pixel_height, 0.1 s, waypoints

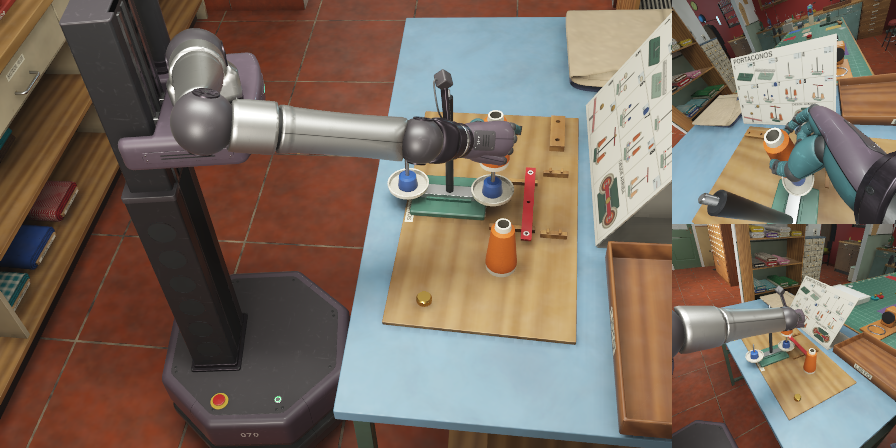R 186 982 1128, 16 62 77, 98 1 -21, 26, tips 15 18 124, 16 73 125, 6 45 63, -10 42 56, -22 42 51. Base. Camera 1186, -8 73 68, 99 11 0

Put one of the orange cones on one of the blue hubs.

R494145166500502500485t501516497i502484497m500499501r500499501l500500500 B500500500
